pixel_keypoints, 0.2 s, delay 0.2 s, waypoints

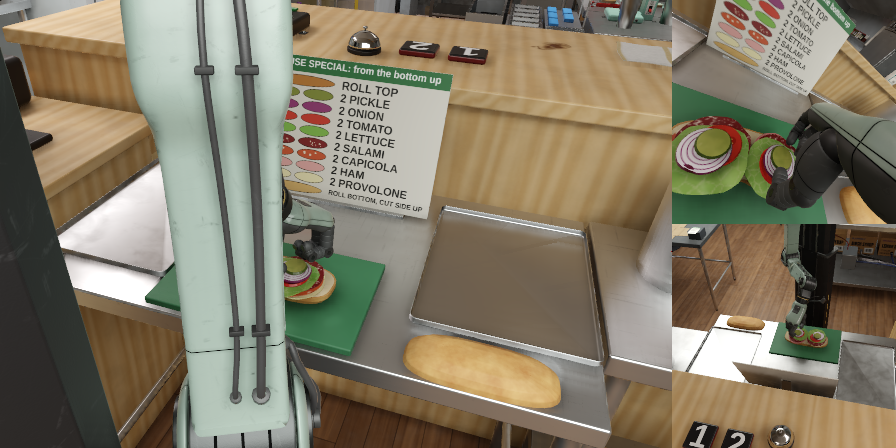R -67 71 889, -4 84 55, 65 -40 65, 27, tips 22 25 128, 22 88 130, 8 53 90, -13 48 79. Base. Camera 609, 4 -84 -54

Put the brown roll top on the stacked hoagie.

R459470500448572498470552502t500500501i500500500m500499500r500500500 B500500501
